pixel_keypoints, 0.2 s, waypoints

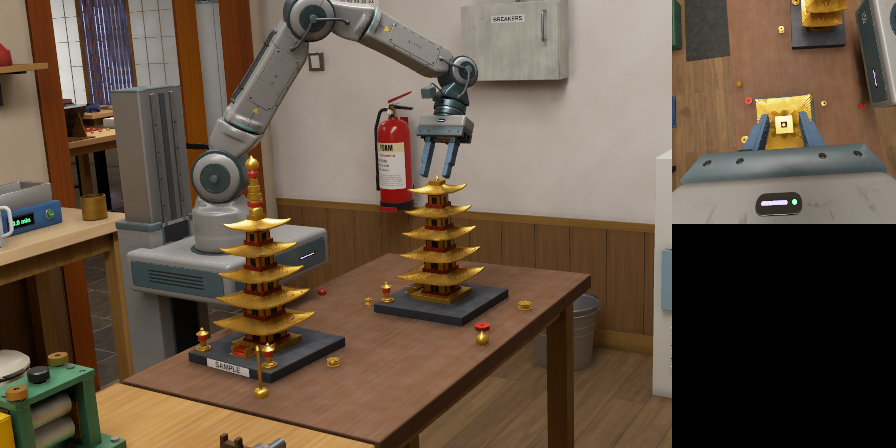R 211 -111 1931, -23 95 -20, -81 -8 58, 42. Base. Camera 631, -6 -97 -22

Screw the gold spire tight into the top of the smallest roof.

R597333478599415480573413480 B500500500
